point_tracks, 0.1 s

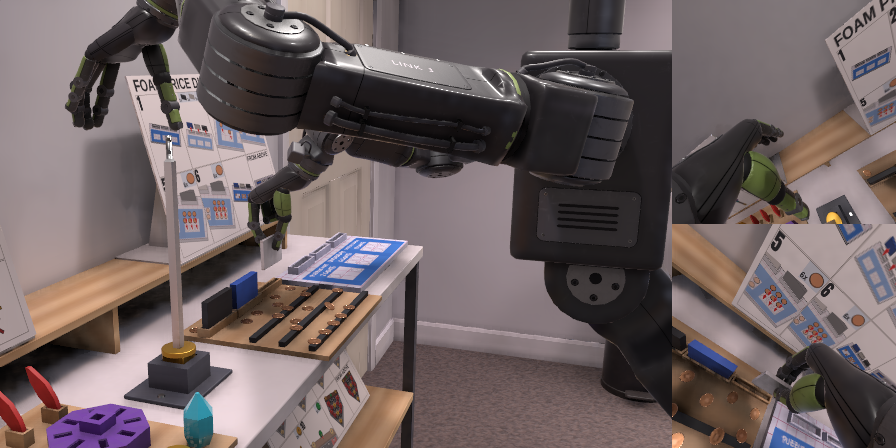R -112 32 1222, 1 98 22, -94 -7 33, 2, tips 15 39 125, 24 56 126, 6 56 125, -10 41 58, -22 41 53. L -253 -131 882, 0 97 22, 95 7 -30, 96, tips 15 12 123, 21 -106 124, 4 -106 125, -13 -107 122, -28 -104 102. Base. Camera 395, 1 -97 -22
0: (268.7, 172.6, 1.196)
1: (276.3, 241.7, 1.219)
2: (264.8, 240.7, 1.226)
3: (0.015, 0.039, 0.125)
4: (0.024, 0.056, 0.126)
5: (0.006, 0.056, 0.125)
6: (-0.010, 0.041, 0.058)
7: (-0.022, 0.041, 0.053)
10: (126.3, 18.9, 0.855)
11: (173.3, 119.8, 0.865)
12: (93.2, 117.4, 0.900)
13: (0.015, 0.012, 0.123)
14: (0.021, -0.106, 0.124)
15: (0.004, -0.106, 0.125)
16: (-0.013, -0.107, 0.122)
17: (-0.028, -0.104, 0.102)
base: (0.000, 0.000, 0.000)

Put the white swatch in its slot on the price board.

0: (281.3, 164.1, 1.240)
1: (288.0, 230.9, 1.263)
2: (277.8, 230.1, 1.270)
3: (0.016, 0.048, 0.122)
4: (0.023, 0.052, 0.124)
5: (0.006, 0.052, 0.123)
7: (-0.021, 0.041, 0.053)
10: (127.0, 18.6, 0.856)
11: (174.0, 119.5, 0.865)
12: (93.9, 117.1, 0.900)
